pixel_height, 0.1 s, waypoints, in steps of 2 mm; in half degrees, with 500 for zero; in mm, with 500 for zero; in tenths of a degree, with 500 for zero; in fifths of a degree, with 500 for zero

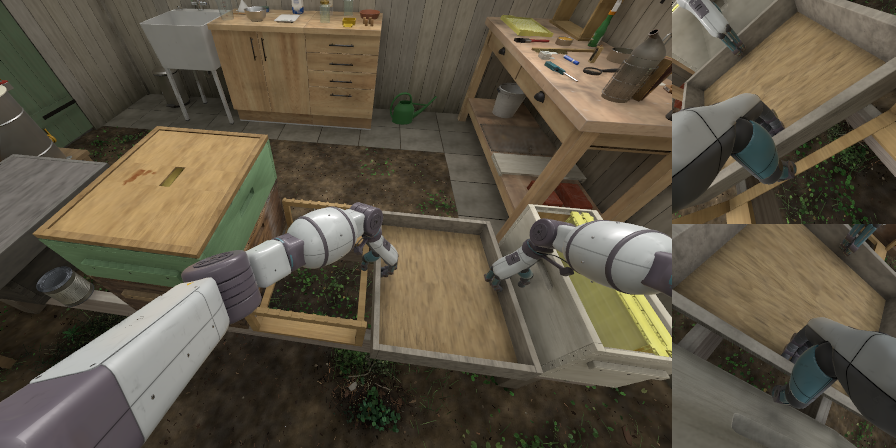R 604 830 447, 45 89 -6, -88 46 11, 48, tips 21 27 153, 29 94 155, 6 95 156. L 136 832 508, -26 96 4, -95 -26 15, 44, tips 21 -27 153, 29 -91 154, 7 -91 154. Base. Head 0 49. Camera 1420, 0 75 66, 100 0 0

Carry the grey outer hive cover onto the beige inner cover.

R519285296499503494483t500499500i500462488m501463486 L366267294500498503485t500500500i500535488m500533485 B500500500 E499500
